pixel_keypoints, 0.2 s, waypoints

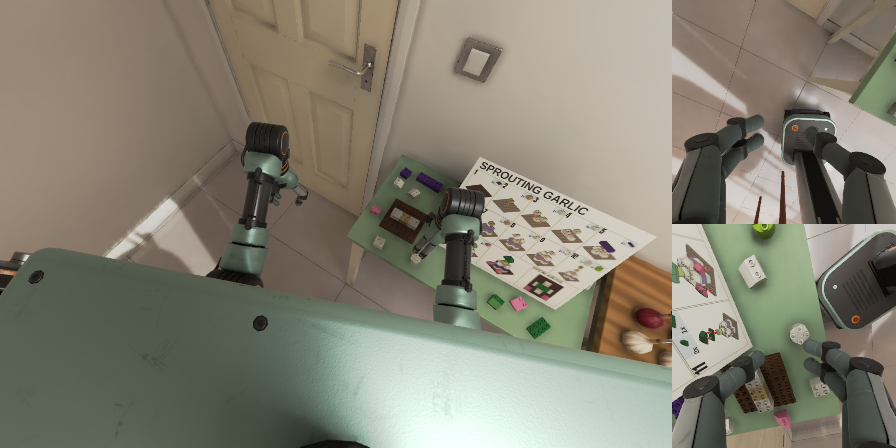R 271 60 776, 1 43 90, -73 62 -28, 42, tips 0 -30 145, 12 29 146, -12 29 147. L -139 -68 751, 0 44 90, 98 17 -8, 44, tips 0 31 146, 12 -30 147, -12 -30 147. Base. Camera 1561, 0 -43 -90

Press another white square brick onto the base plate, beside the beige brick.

R620519445609537449595551456t500499500i500499500m500499500 L443425500464466500439460500t500500500i500500500m500500500 B500500500
